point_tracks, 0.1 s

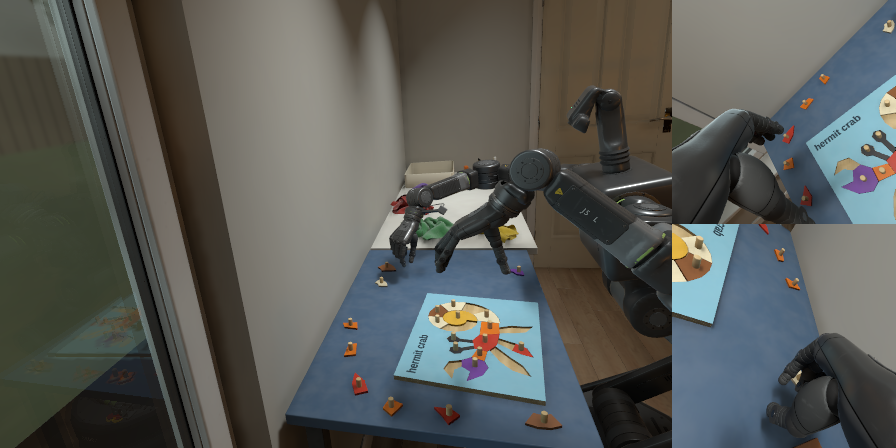R 242 126 1393, 10 95 30, -71 28 -65, 12, tips 15 28 125, 15 66 125, 7 44 74, -10 40 66, -21 39 60. L 272 83 816, 11 95 30, 89 4 -46, 96, tips 15 12 123, 21 -106 124, 4 -106 125, -13 -107 122, -28 -104 102. Base. Camera 639, -11 -95 -30
0: (404.8, 226.7, 1.358)
1: (409.4, 258.8, 1.404)
2: (403.7, 262.0, 1.383)
3: (0.015, 0.028, 0.125)
4: (0.015, 0.066, 0.125)
5: (0.007, 0.044, 0.074)
6: (-0.010, 0.040, 0.066)
7: (-0.021, 0.039, 0.060)
10: (471.7, 206.6, 0.780)
11: (503.9, 267.5, 0.790)
12: (442.9, 262.2, 0.843)
13: (0.015, 0.012, 0.123)
14: (0.021, -0.106, 0.124)
15: (0.004, -0.106, 0.125)
16: (-0.013, -0.107, 0.122)
17: (-0.028, -0.104, 0.102)
base: (0.000, 0.000, 0.000)

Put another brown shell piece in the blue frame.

0: (393.6, 224.2, 1.409)
1: (398.9, 255.2, 1.454)
2: (392.4, 258.0, 1.436)
5: (0.007, 0.043, 0.074)
6: (-0.010, 0.041, 0.066)
10: (471.6, 206.7, 0.780)
11: (503.9, 267.5, 0.790)
12: (442.8, 262.3, 0.843)
